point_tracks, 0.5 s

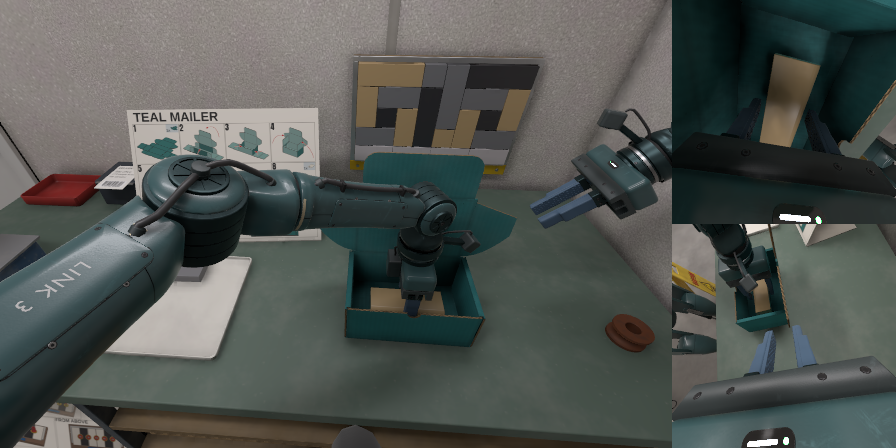R 339 -17 523, -70 50 50, 9 -64 76, 25. L 129 139 586, 0 77 64, -8 64 -77, 62. Base. Camera 1387, 0 -78 -63
0: (628.8, 169.0, 0.462)
1: (548.9, 221.1, 0.506)
2: (537.7, 204.1, 0.540)
10: (416.3, 252.2, 0.509)
11: (407.7, 318.5, 0.554)
12: (403.7, 281.5, 0.617)
base: (0.000, 0.000, 0.000)

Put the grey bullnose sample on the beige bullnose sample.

0: (628.9, 168.9, 0.462)
1: (549.0, 221.0, 0.505)
2: (537.7, 204.0, 0.540)
10: (408.5, 208.8, 0.455)
11: (399.6, 286.3, 0.500)
12: (396.1, 249.3, 0.563)
